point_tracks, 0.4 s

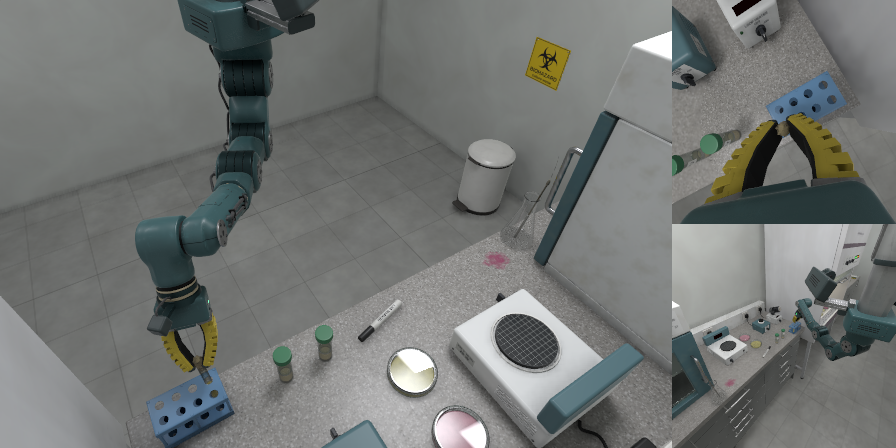R -238 241 750, 13 93 34, -96 20 -18, 11. Base. Camera 1739, -2 -71 -70
0: (180.9, 302.0, 0.709)
1: (207.0, 359.9, 0.752)
2: (189.1, 364.4, 0.747)
base: (0.000, 0.000, 0.000)

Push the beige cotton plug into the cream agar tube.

0: (182.2, 304.1, 0.712)
1: (207.1, 361.6, 0.756)
2: (191.1, 365.6, 0.751)
